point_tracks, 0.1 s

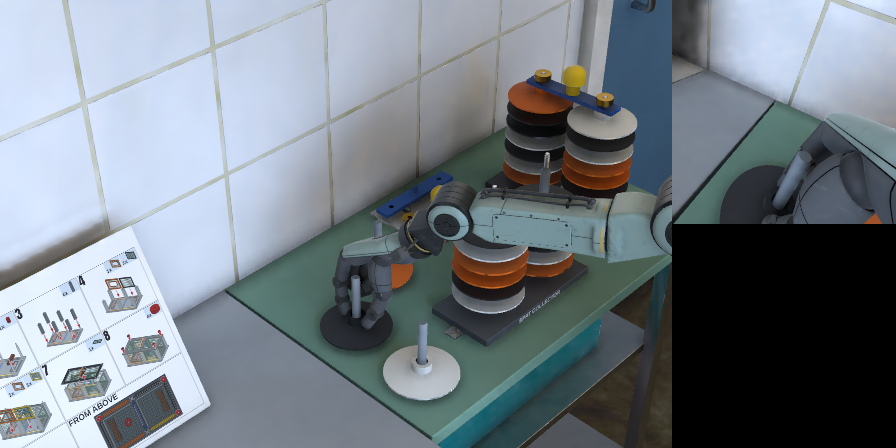R 33 142 1803, -18 90 39, -71 -40 58, 17, tips 19 30 148, 20 80 150, 8 52 89, -13 48 79. Base. Camera 1213, -3 -81 -59
0: (370.0, 244.5, 1.755)
1: (363.7, 315.4, 1.792)
2: (347.4, 305.4, 1.813)
3: (0.019, 0.030, 0.148)
4: (0.020, 0.080, 0.150)
5: (0.008, 0.052, 0.089)
6: (-0.013, 0.048, 0.079)
base: (0.000, 0.000, 0.000)

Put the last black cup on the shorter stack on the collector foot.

0: (369.9, 244.4, 1.755)
1: (362.7, 314.6, 1.793)
2: (348.3, 305.9, 1.812)
3: (0.019, 0.033, 0.148)
4: (0.020, 0.076, 0.149)
5: (0.008, 0.052, 0.090)
